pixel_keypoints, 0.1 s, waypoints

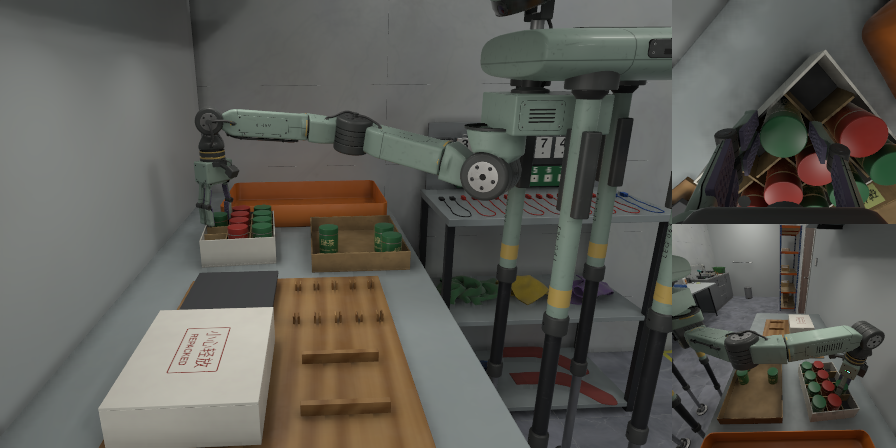R -311 -22 1268, 1 95 30, 61 -25 75, 57. Base. Camera 440, -1 -95 -30

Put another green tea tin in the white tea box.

R381396491373469490396460491 B500500500
